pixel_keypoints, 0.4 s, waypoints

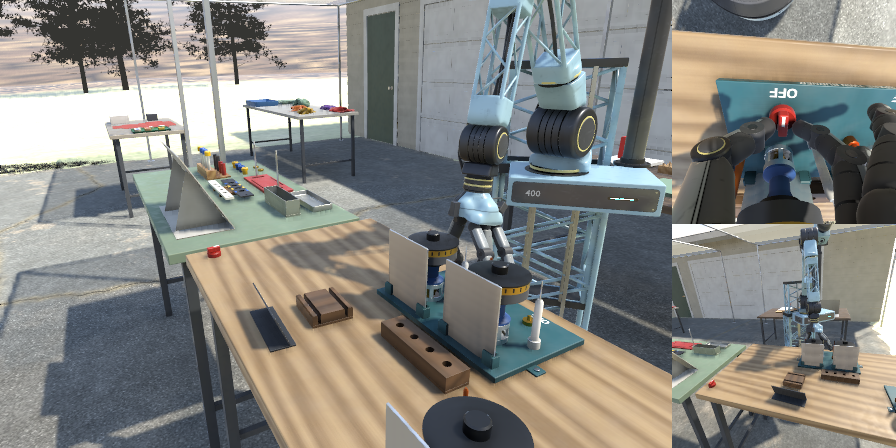R 293 99 1030, -8 97 21, 47 22 -85, 20, tips 0 -23 176, 30 106 171, 0 21 178, -30 105 171. Base. Camera 1362, -3 -94 -33

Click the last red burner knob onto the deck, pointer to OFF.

R629415471613492475629499468t500497500i500518488m500503500r500519486 B500500500
